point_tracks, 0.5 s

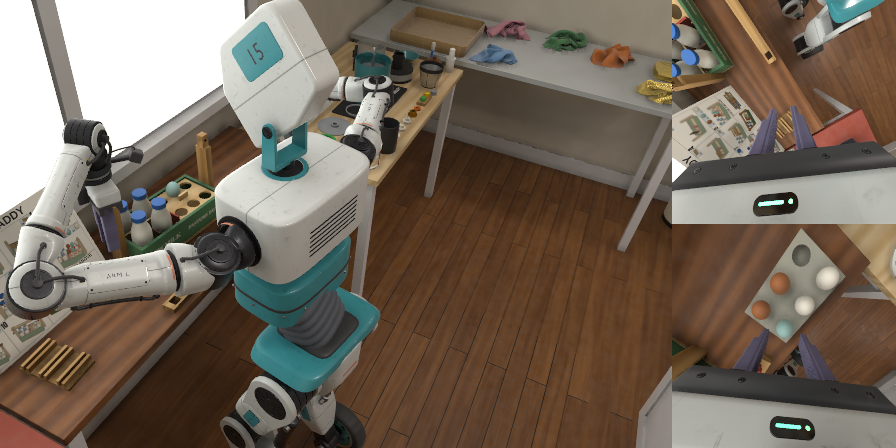R -179 -218 1929, -7 76 64, 100 2 8, 56. L -482 35 1257, -7 77 64, 61 54 -58, 26. Base. Camera 1184, 6 -77 -64
0: (280.4, 124.6, 1.852)
1: (268.5, 156.1, 1.926)
2: (291.9, 156.8, 1.932)
10: (98.5, 194.7, 1.180)
11: (113.5, 245.4, 1.244)
12: (105.1, 233.5, 1.270)
base: (0.000, 0.000, 0.000)

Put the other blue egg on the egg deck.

0: (281.3, 127.5, 1.858)
1: (269.4, 158.8, 1.932)
2: (292.7, 159.6, 1.937)
10: (98.6, 194.5, 1.181)
11: (113.5, 245.3, 1.244)
12: (105.1, 233.4, 1.271)
